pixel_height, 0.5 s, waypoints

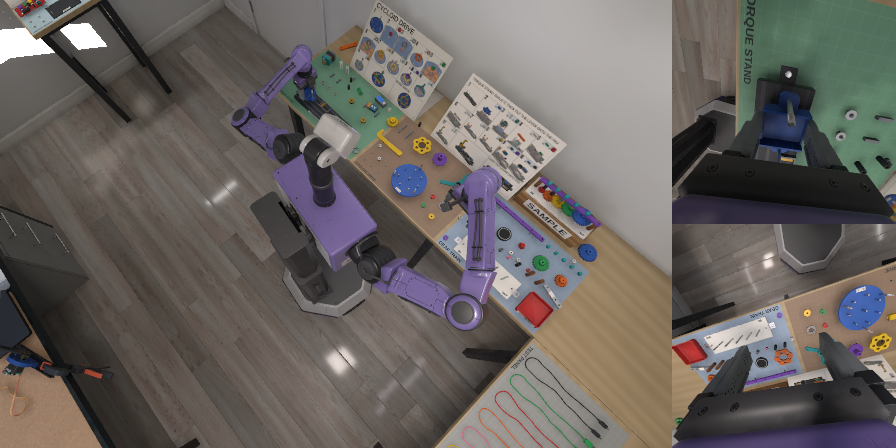R 357 1084 393, 0 100 0, -57 0 82, 94. L -174 1325 1053, 0 100 0, 74 0 67, 56. Base. Camera 1374, -3 95 31, 100 4 0

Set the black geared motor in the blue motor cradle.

R459211289500500501500 L307092043500500500515
